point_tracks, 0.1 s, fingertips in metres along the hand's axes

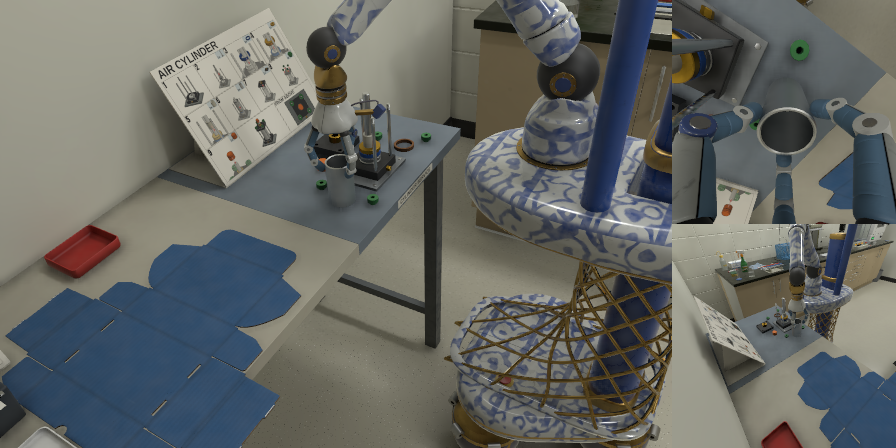R 7 -127 1249, 10 79 61, -53 56 -64, 56, tips 0 -33 147, 33 19 147, -32 18 147. Base. Camera 1580, -10 -78 -61
0: (332.6, 111.0, 1.176)
1: (347.6, 153.9, 1.273)
2: (328.7, 171.8, 1.225)
3 thumb: (0.000, -0.033, 0.147)
4 index: (0.033, 0.019, 0.147)
5 middle: (-0.032, 0.018, 0.147)
base: (0.000, 0.000, 0.000)

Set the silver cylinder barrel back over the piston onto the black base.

0: (332.8, 111.1, 1.176)
1: (345.6, 156.1, 1.267)
2: (331.2, 169.6, 1.231)
3 thumb: (0.000, -0.021, 0.143)
4 index: (0.015, 0.008, 0.141)
5 middle: (-0.013, 0.008, 0.140)
